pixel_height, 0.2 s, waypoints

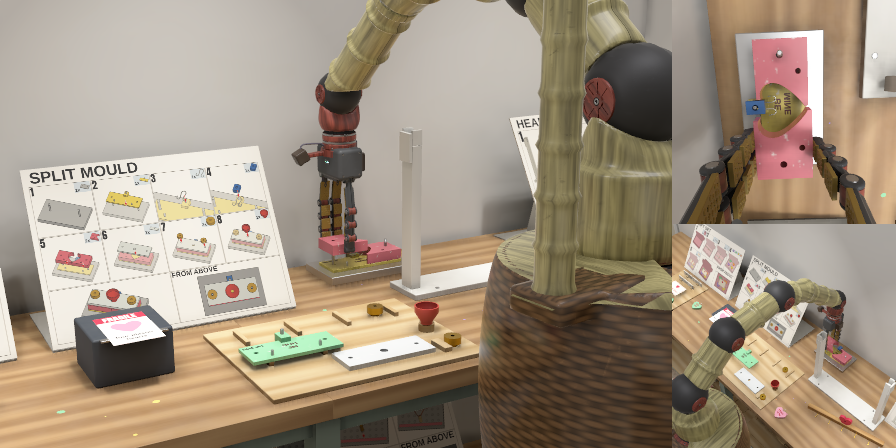R 2 528 1839, 0 100 0, 47 0 -88, 59. Camera 604, 0 26 96, 100 1 0

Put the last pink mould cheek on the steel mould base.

R339239070500501500492
